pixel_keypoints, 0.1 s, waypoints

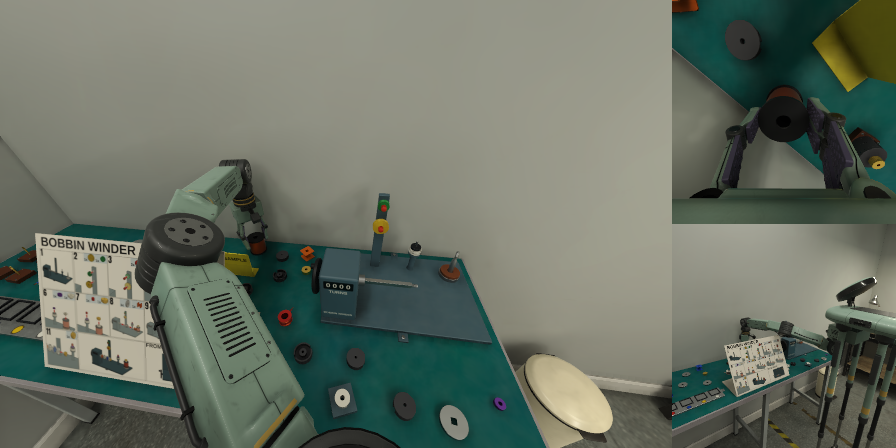R -279 49 776, 1 80 61, -79 38 -49, 57. Base. Camera 554, 0 -81 -58

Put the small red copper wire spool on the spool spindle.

R409447406429491414408503417 B500500500
